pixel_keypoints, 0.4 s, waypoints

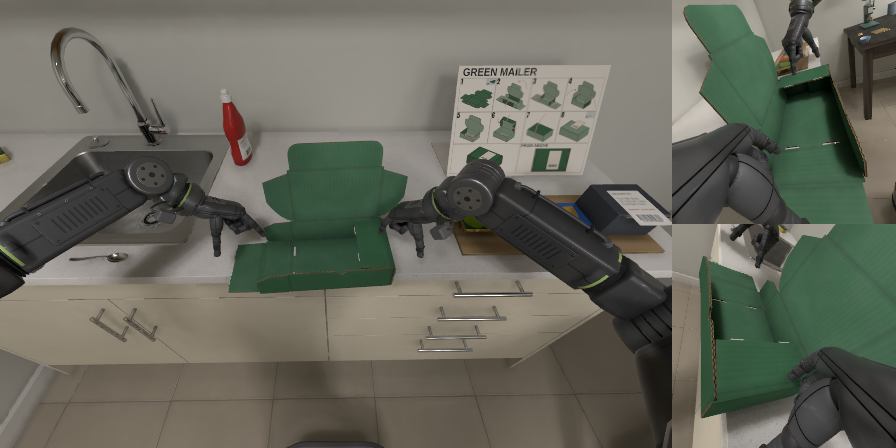R 134 37 588, 0 74 67, -74 -45 50, 59, tips 13 -9 103, 11 87 104, 6 37 62, -9 34 55, -18 33 50. L -201 39 587, 18 84 51, -86 38 -34, 60, tips 13 10 103, 13 -89 104, 5 -37 62, -9 -33 55, -18 -32 51. Base. Head 0 48. Camera 1449, 0 -67 -74

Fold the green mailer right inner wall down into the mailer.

R559448522582509538551513504t500500500i503488503m500500500r501500500l500500500 L455474510445539566478532533t500500500i500500500m500500500r500500500l500500500 B500500500
